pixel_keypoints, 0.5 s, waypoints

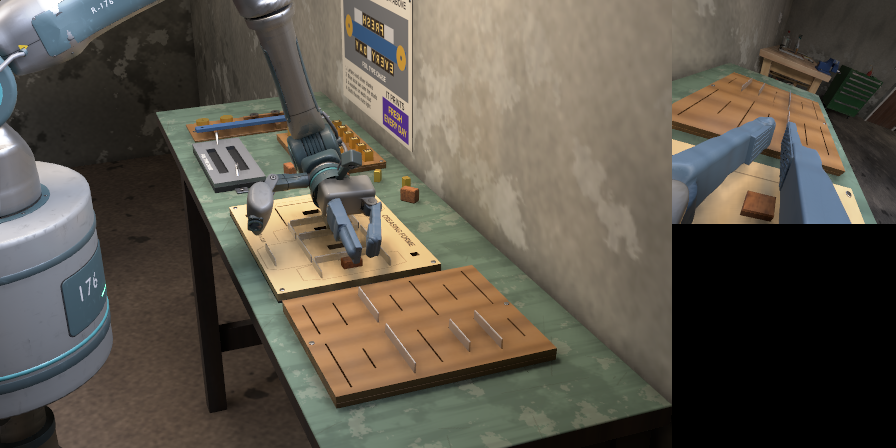R 34 38 1346, 28 64 -71, -95 10 -28, 13. Base. Camera 651, -3 -91 -42

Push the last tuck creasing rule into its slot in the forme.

R578534391621621384598627383 B500500500
